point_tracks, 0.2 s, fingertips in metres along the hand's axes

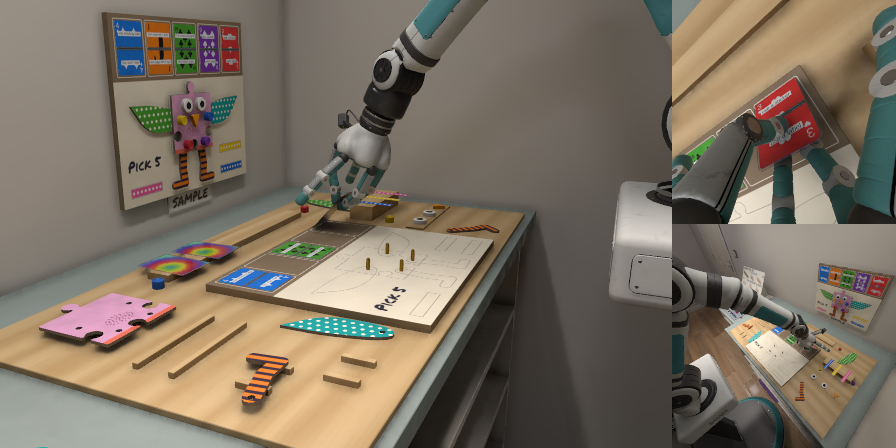R 10 -44 1144, -38 83 42, 82 51 -26, 1, tips 0 -7 146, 102 -33 138, 7 7 147, -6 7 147, -102 -33 138. Base. Camera 336, 0 -96 -27
0: (366.1, 141.9, 1.095)
1: (335.5, 196.3, 1.147)
2: (344.9, 202.0, 1.142)
3 thumb: (0.000, -0.007, 0.146)
4 index: (0.102, -0.033, 0.138)
5 middle: (0.007, 0.007, 0.147)
6 ring: (-0.006, 0.007, 0.147)
7 little: (-0.102, -0.033, 0.138)
base: (0.000, 0.000, 0.000)

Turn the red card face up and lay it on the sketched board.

0: (371.0, 147.9, 1.094)
1: (340.4, 202.2, 1.146)
2: (349.4, 207.6, 1.141)
3 thumb: (0.000, -0.004, 0.145)
4 index: (0.101, -0.033, 0.138)
5 middle: (0.003, 0.004, 0.145)
6 ring: (-0.003, 0.004, 0.145)
7 little: (-0.101, -0.033, 0.138)
